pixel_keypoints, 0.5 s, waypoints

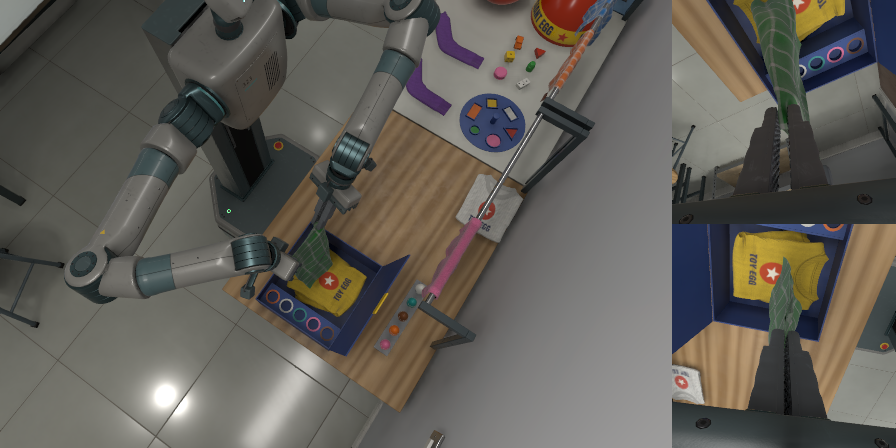R -116 93 1204, 21 13 97, -83 -50 25, 2. L -44 -5 1237, -30 59 75, 64 71 -30, 9. Base. Camera 1586, 1 -30 -95

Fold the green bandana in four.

R413522467433530472423521472 L475421473461470474456462471 B500500500
